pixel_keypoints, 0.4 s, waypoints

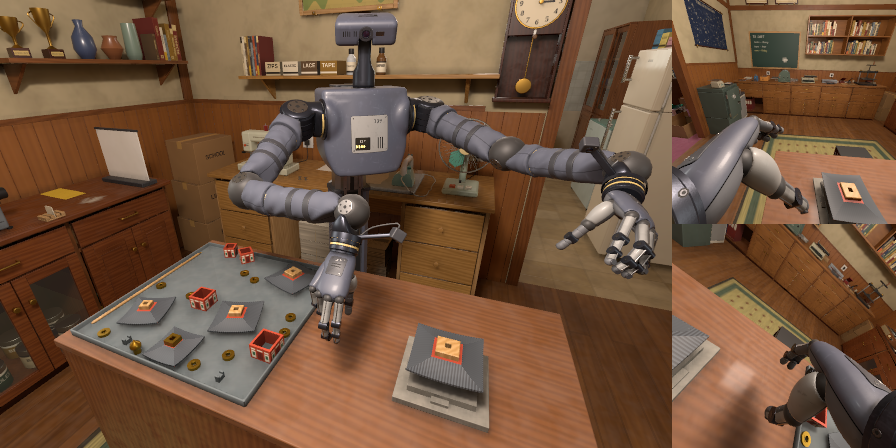R 9 195 667, 2 91 41, -39 38 -84, 67, tips 15 6 125, 24 88 126, 6 88 125, -10 39 65, -21 39 58. L 423 47 563, -66 74 11, -1 -16 99, 96, tips 15 12 123, 21 -106 124, 4 -106 125, -13 -107 122, -28 -104 102. Base. Camera 580, -1 -91 -42

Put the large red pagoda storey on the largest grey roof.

R425583573442633569418675570t500499500i500500500m500500500r500500501l500500501 L801460500724529500776554500 B500500500
